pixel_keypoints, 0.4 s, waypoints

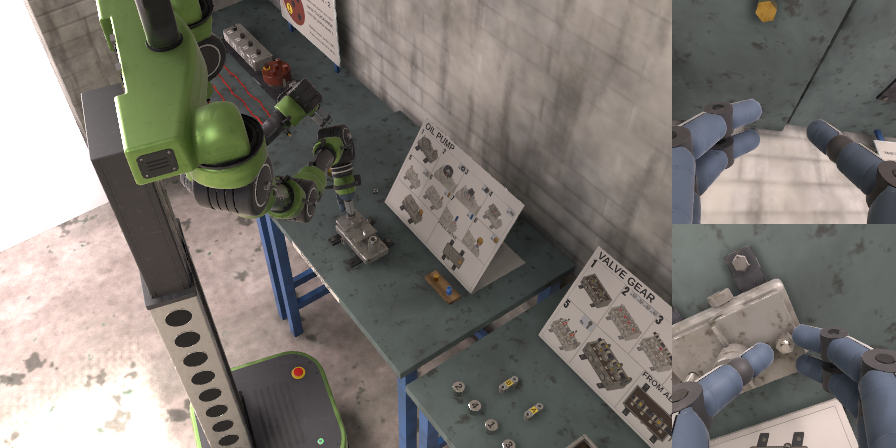R 34 -40 2150, 9 62 78, -26 -75 62, 14, tips 0 -16 145, 12 14 147, -12 15 146. L -53 -314 2207, 35 29 89, -70 -56 45, 32, tips 0 25 145, 12 -24 147, -12 -24 147. Base. Camera 2517, -8 -66 -75

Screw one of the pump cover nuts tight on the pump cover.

R508436504515480506507479499t500501500i500500500m500500500 L466315500474334501488348499t500500500i500501500m500500500 B500500500
